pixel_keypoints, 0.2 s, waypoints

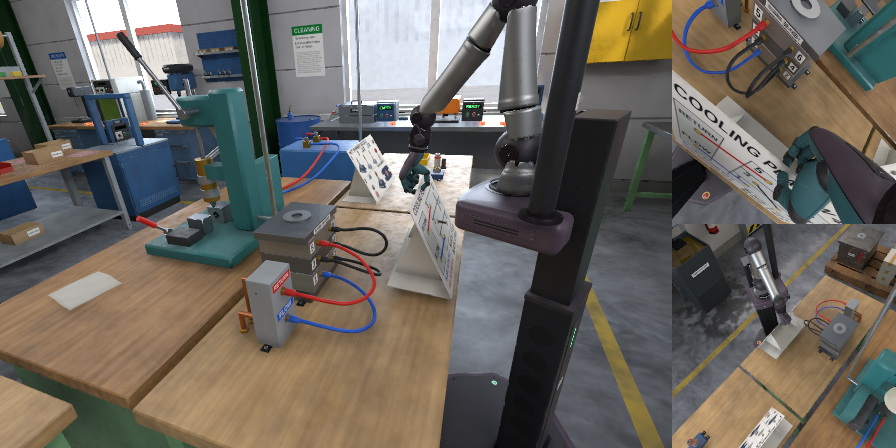R 278 -102 1144, 54 81 24, -80 41 43, 0, tips 18 36 106, 20 50 107, 6 45 63, -10 42 56, -22 42 51. Base. Camera 664, -6 -91 -42

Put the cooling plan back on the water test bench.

R559411512582454509573460513t503521485i504482486m500500500r500500500l501499501 B500500500
